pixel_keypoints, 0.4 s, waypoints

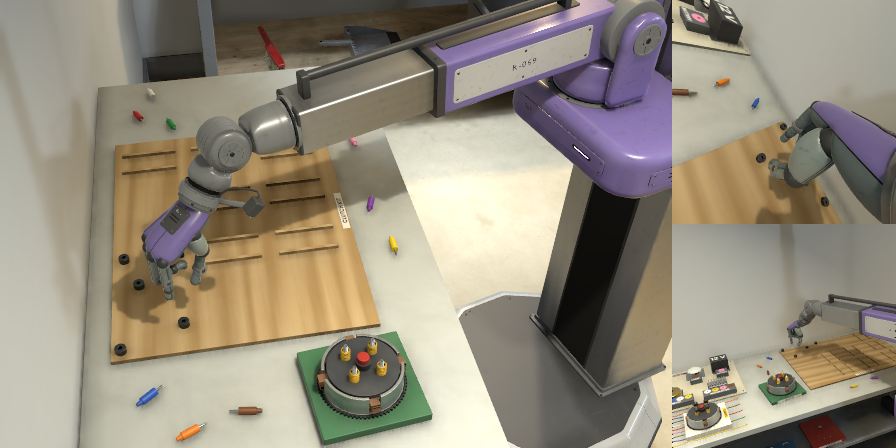R -233 93 1230, 0 74 67, -75 44 -49, 14, tips 15 25 122, 15 71 123, 6 36 87, -8 31 78, -18 32 70. Base. Camera 1847, 0 -74 -67

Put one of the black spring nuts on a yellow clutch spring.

R330526525348604523333617525t500500500i500500500m500500500r500500499l500500501 B500500500
